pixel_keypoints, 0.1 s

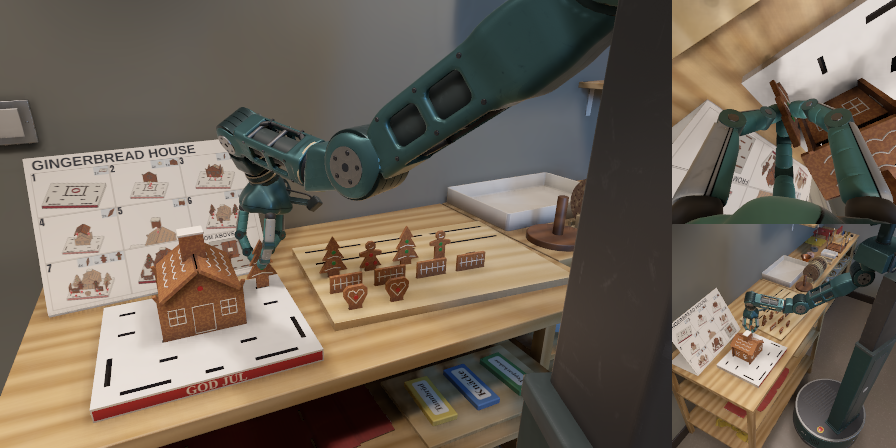R -143 64 866, -13 97 23, -61 10 -79, 4, tips 0 -8 150, 13 7 152, -6 4 151. Base. Camera 448, -2 -93 -36

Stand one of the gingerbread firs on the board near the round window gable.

R430461502427552500420554505t500507497i486491491m512494493 B500500500
